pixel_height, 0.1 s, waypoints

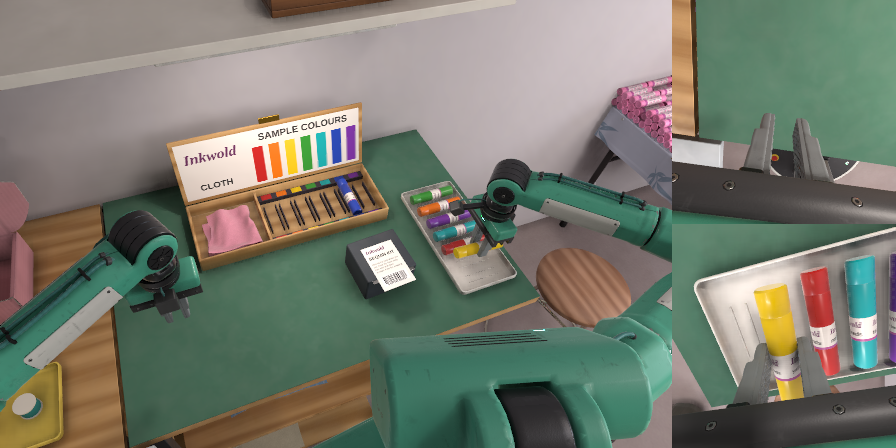R 364 849 626, 0 100 -1, -30 1 95, 25. L -250 750 390, 0 100 -1, 93 0 37, 18. Camera 913, 3 78 62, 100 -4 0

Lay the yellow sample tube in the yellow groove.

R467225124500531499475 L175312162500500502500
